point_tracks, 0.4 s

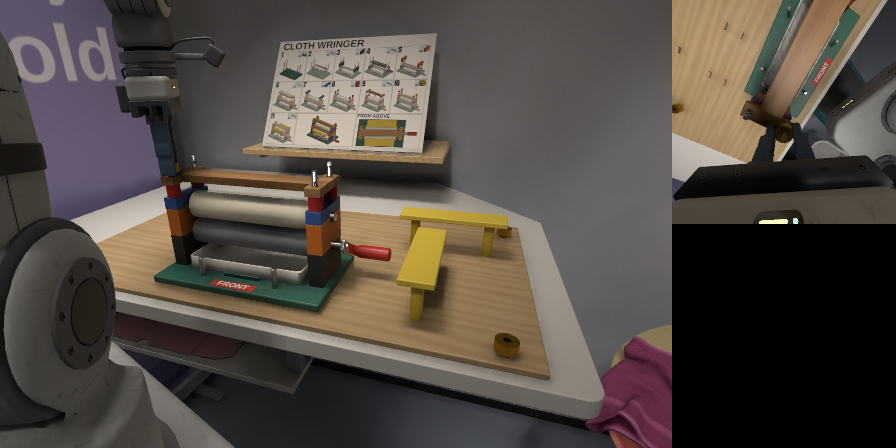R -244 -86 561, 3 93 36, 24 34 -91, 24. Camera 299, -2 -93 -36
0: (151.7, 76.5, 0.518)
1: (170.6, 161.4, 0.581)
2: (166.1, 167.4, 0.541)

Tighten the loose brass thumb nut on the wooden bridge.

0: (150.9, 76.6, 0.517)
1: (178.7, 162.1, 0.573)
2: (157.4, 166.6, 0.549)
